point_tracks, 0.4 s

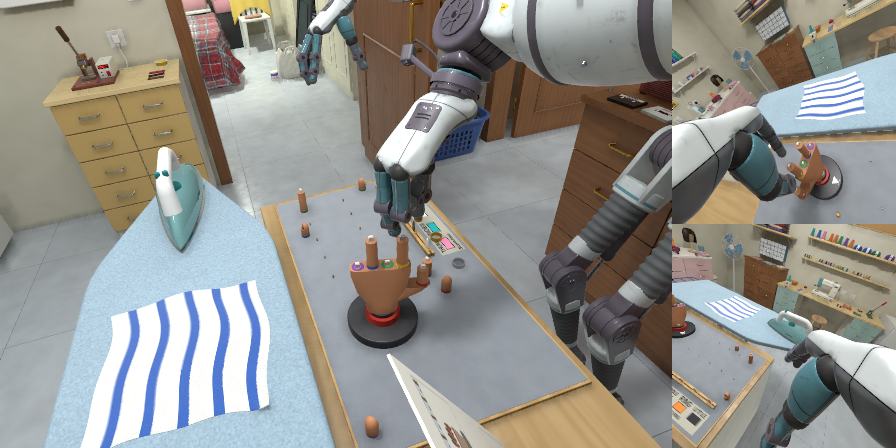R 3 -380 1020, 21 90 38, -89 34 -31, 119, tips 21 -14 152, 30 130 154, 6 130 154. L 101 -12 591, 8 80 59, 65 -49 58, 19, tips 21 -30 154, 23 -86 155, 9 -54 92. Camera 573, -10 -80 -60
0: (325.5, 16.1, 0.974)
1: (360.6, 63.0, 1.042)
2: (310.7, 75.6, 0.999)
3: (0.021, -0.014, 0.152)
4: (0.030, 0.130, 0.154)
5: (0.006, 0.130, 0.154)
10: (407.6, 136.6, 0.520)
11: (412.8, 207.9, 0.602)
12: (397.6, 221.0, 0.580)
13: (0.021, -0.030, 0.154)
14: (0.023, -0.086, 0.155)
15: (0.009, -0.054, 0.092)

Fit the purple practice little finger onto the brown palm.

0: (325.6, 16.4, 0.975)
1: (360.6, 63.1, 1.043)
2: (310.7, 75.8, 1.000)
3: (0.021, -0.013, 0.152)
5: (0.006, 0.130, 0.155)
10: (424.1, 140.4, 0.590)
11: (426.6, 204.1, 0.672)
12: (414.8, 215.9, 0.648)
14: (0.022, -0.086, 0.155)
